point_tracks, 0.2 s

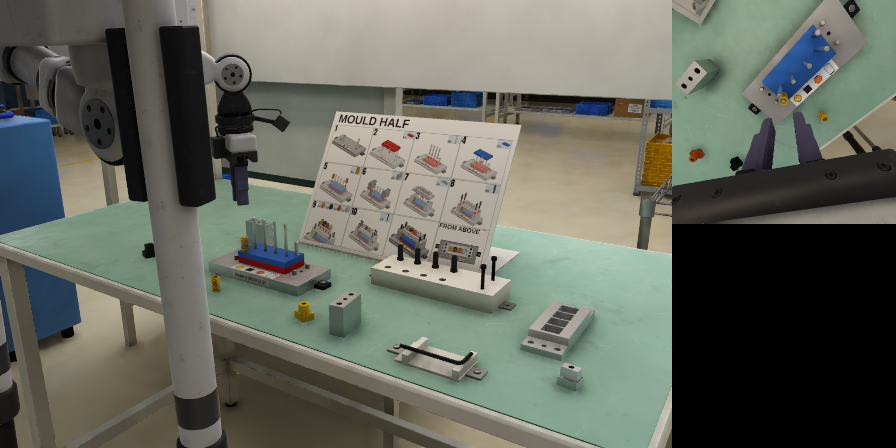R -177 -51 1178, 2 95 31, 37 28 -89, 23. Base. Camera 452, -2 -95 -30
0: (234.9, 131.1, 1.142)
1: (236.7, 192.8, 1.198)
2: (242.3, 198.4, 1.159)
base: (0.000, 0.000, 0.000)

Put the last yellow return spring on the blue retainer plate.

0: (234.9, 131.2, 1.142)
1: (236.7, 192.9, 1.197)
2: (242.3, 198.5, 1.159)
base: (-0.014, 0.004, 0.000)
